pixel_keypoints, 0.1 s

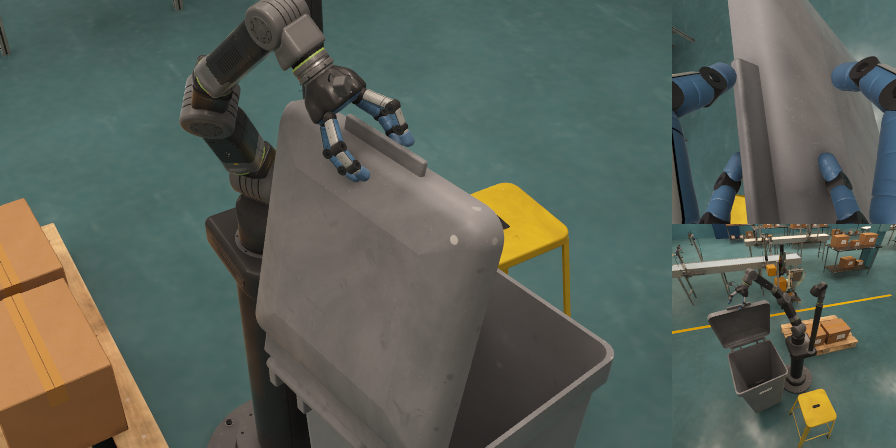R 64 -102 1426, 60 80 11, -66 41 64, 98, tips 0 -57 146, 57 0 147, -2 57 147, -57 0 146. Camera 2183, -4 -78 -62

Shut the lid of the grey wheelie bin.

R546296517614377525555417518t500500500i501500500m501500500r500500500
